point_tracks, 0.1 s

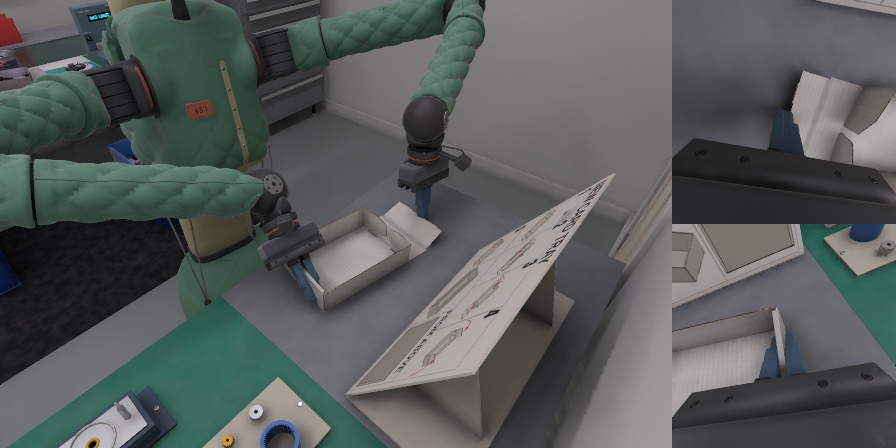R -40 127 715, 45 89 -2, -81 39 -44, 7. L 195 -28 868, 9 86 50, -78 37 -50, 0. Base. Camera 585, -2 -76 -66
0: (284.6, 233.5, 0.718)
1: (319.4, 288.3, 0.721)
2: (307.4, 295.0, 0.709)
10: (423.1, 160.2, 0.808)
11: (418.7, 212.2, 0.863)
12: (424.7, 209.0, 0.873)
base: (0.000, 0.000, 0.000)

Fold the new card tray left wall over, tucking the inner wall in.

0: (284.8, 236.9, 0.726)
1: (320.5, 290.5, 0.726)
2: (308.3, 297.6, 0.714)
10: (431.3, 160.8, 0.804)
11: (418.2, 213.8, 0.853)
12: (424.3, 211.9, 0.864)
